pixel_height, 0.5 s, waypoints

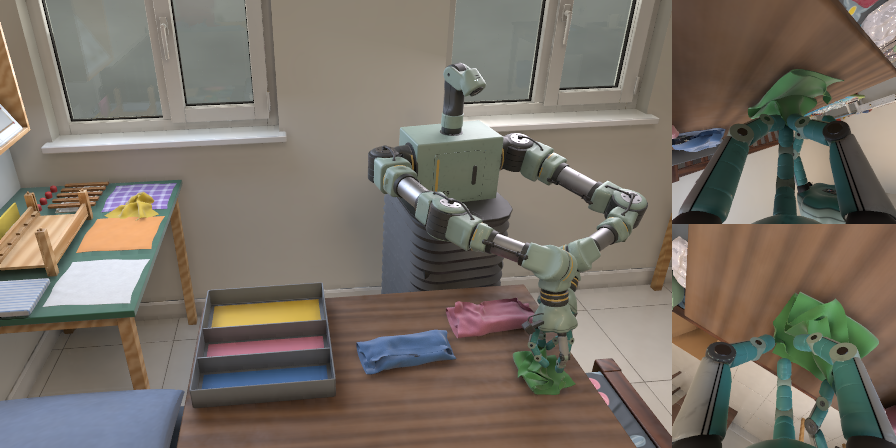R 492 907 1013, 8 96 -26, -4 26 96, 26, tips 0 -21 146, 18 11 146, -19 11 147. L 494 918 1100, -45 62 -64, 87 14 -47, 3, tips 0 13 147, 7 -3 147, -8 -1 147. Base. Camera 973, -1 47 88, 100 2 0

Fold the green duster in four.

R545359071509514498513t500493500i506503500m494503500 L542341054500500500497t500488494i484509489m517507489
